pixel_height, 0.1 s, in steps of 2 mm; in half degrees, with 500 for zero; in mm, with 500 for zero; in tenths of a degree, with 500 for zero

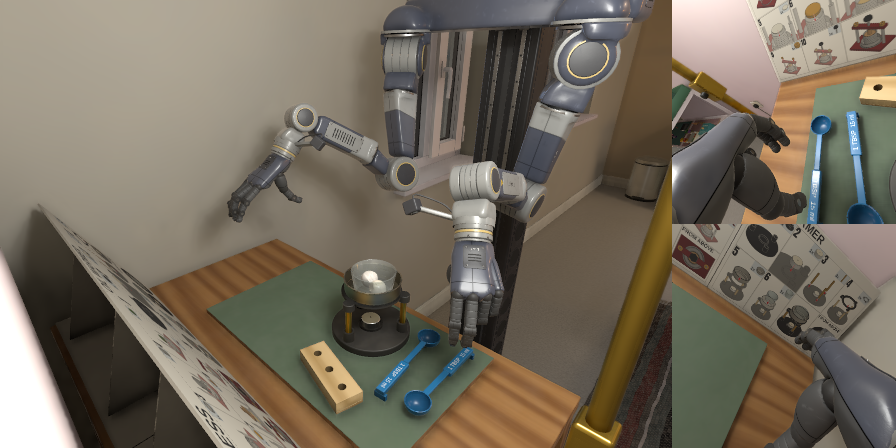R -163 357 863, 0 100 0, -77 0 -64, 96, tips 15 -37 106, 21 130 107, 4 130 108, -13 131 104, -31 124 85. L 191 420 526, -1 100 2, 18 -1 98, 60, tips 15 -9 125, 24 -84 125, 6 -84 125, -10 -40 66, -21 -39 59. Base. Camera 1364, -1 41 91, 100 2 0

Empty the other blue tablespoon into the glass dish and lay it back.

R269213504t500500500m500500500r500500500l500501498 L457319476500514500500t500500500i500500500m500501500r500500500l500500500 B500500500
